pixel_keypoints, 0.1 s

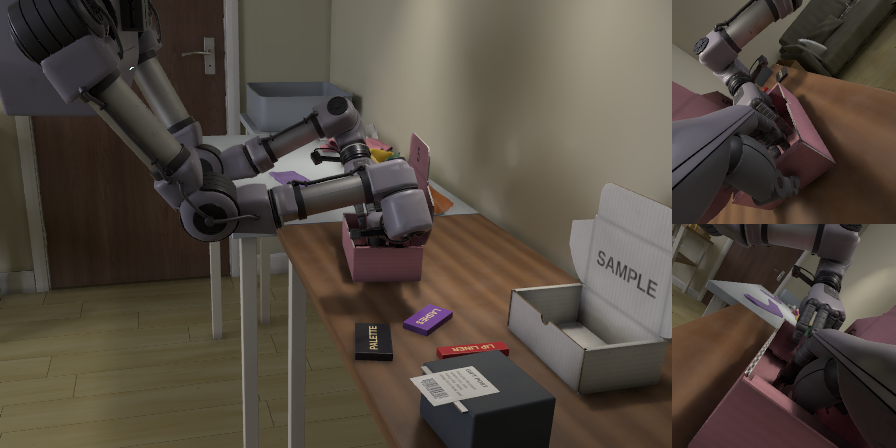R 76 66 1340, -7 76 65, -12 -65 75, 0, tips 15 49 121, 21 54 126, 5 49 123, -12 43 56, -28 40 51. L 60 3 1429, 19 96 21, -13 -18 97, 33, tips 15 -28 125, 23 -75 125, 5 -77 125, -11 -40 66, -27 -37 60. Base. Camera 508, 3 -95 -32

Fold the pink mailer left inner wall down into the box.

R543488501537564500535553500t503521488i498480490m500487493r500499500l500499500 L517418501525499499529505503t500497500i500501500m500500500r500500500l501500500 B500500500
